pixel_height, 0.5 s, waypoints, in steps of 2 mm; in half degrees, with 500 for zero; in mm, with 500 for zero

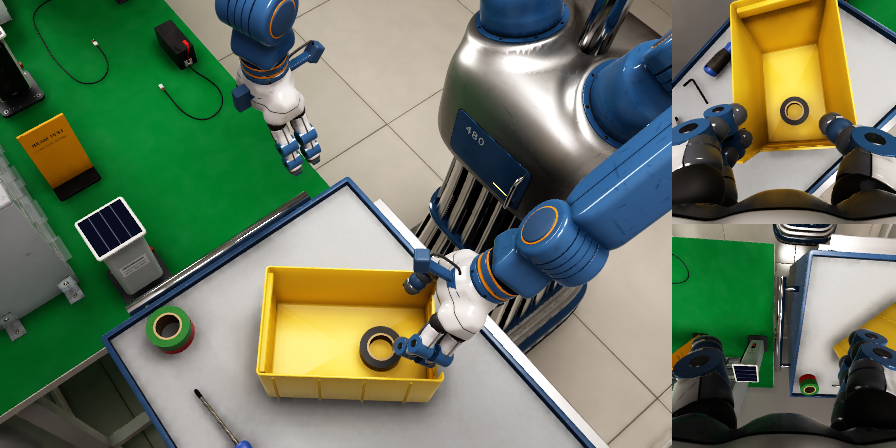R -86 761 566, 0 100 0, 61 0 -79, 115, tips 0 -72 116, 15 70 117, -15 70 117. L 103 793 296, -60 80 -6, 8 14 99, 66, tips 0 45 116, 15 -43 117, -15 -44 117. Camera 1913, 0 88 47, 100 0 0

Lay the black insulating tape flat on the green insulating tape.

R272123576 L379346494499501501493t500497501i500503501m500503501
